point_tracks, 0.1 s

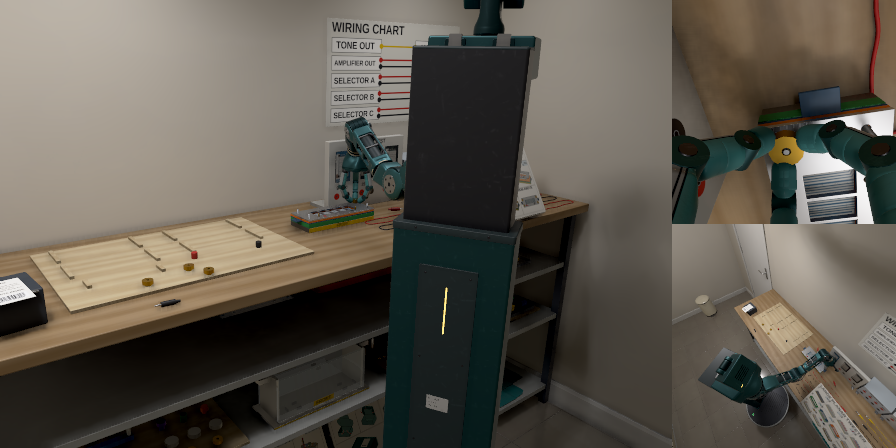R 62 -84 1800, -2 96 29, -5 29 -96, 18, tips 0 -16 151, 16 9 151, -14 8 151. Base. Camera 503, 2 -96 -29
0: (355.3, 160.8, 1.765)
1: (354.1, 195.8, 1.818)
2: (353.9, 198.6, 1.782)
3: (0.000, -0.016, 0.151)
4: (0.016, 0.009, 0.151)
5: (-0.014, 0.008, 0.151)
base: (0.000, 0.000, 0.000)

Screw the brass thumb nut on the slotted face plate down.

0: (355.5, 160.6, 1.763)
1: (355.8, 196.4, 1.808)
2: (352.5, 197.7, 1.789)
3: (0.000, 0.000, 0.142)
4: (-0.006, -0.004, 0.138)
5: (0.006, -0.004, 0.138)
